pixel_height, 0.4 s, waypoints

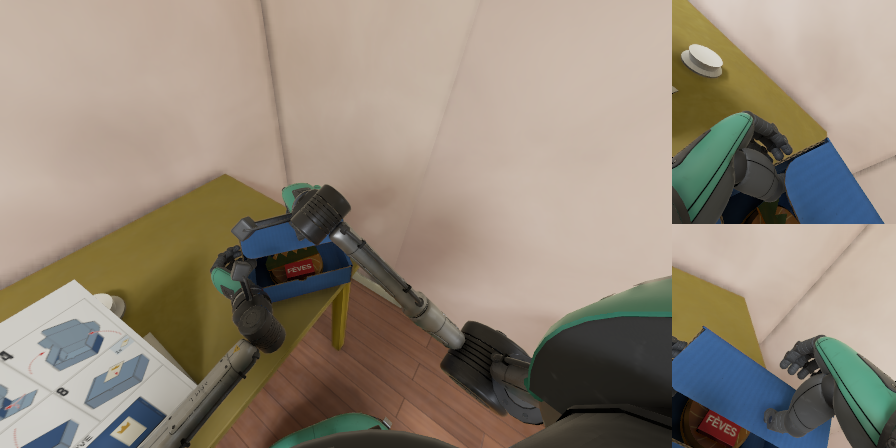R -80 375 382, -9 95 28, -31 -30 90, 55, tips 15 12 124, 21 82 125, 4 82 125, -12 82 122, -28 84 109. L -203 446 354, 6 25 97, 99 -12 -3, 20, tips 15 -30 124, 21 -65 125, 5 -65 125, -13 -65 121, -27 -66 109. Base. Head -18 42. Camera 592, 1 71 71, 100 -2 0

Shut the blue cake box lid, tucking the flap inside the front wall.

R295221217500500500501t500500501m500500500l500499500 L239258156491494529501t501501500i500500500m500500500r500500500l500500500 B500500500
